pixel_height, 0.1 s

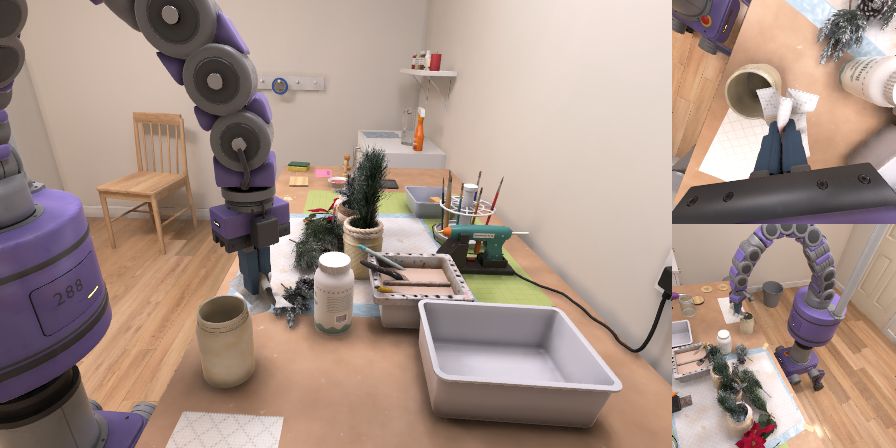R -111 300 454, 0 100 0, 76 0 65, 7. Base. Camera 473, 1 41 91, 100 -2 0

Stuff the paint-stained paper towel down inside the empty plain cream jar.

R237282169500500500501 B500500500
